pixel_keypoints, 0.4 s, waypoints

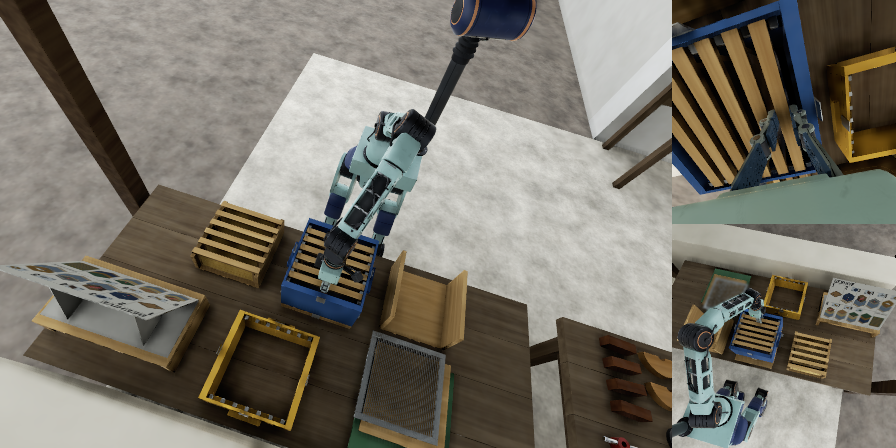R -33 198 1089, -16 53 83, -28 78 -56, 21. Base. Camera 1228, 15 -54 -83

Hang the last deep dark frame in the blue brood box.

R494565500491577503486598497 B500500500
